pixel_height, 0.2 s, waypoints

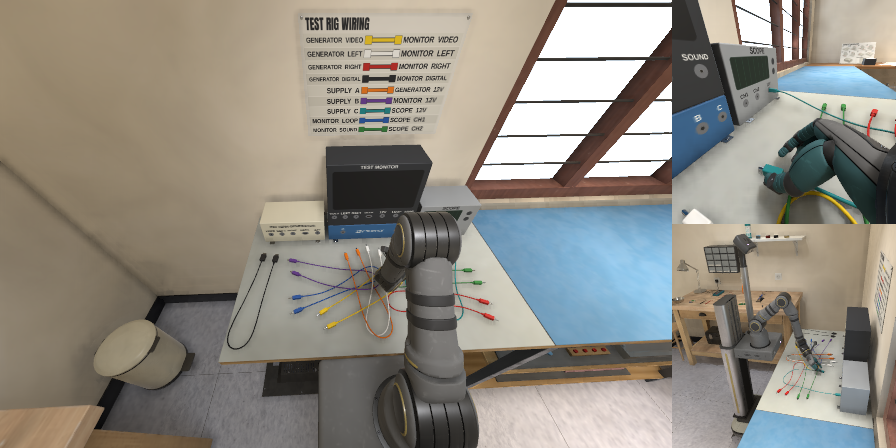R 249 690 499, -4 69 72, 100 0 6, 16, tips 13 20 104, 13 60 105, 6 37 62. Base. Head -3 45. Camera 718, 0 71 71, 100 0 0

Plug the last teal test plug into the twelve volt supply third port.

R401261014t500500500i500500500m500501499 B500500500 E499500
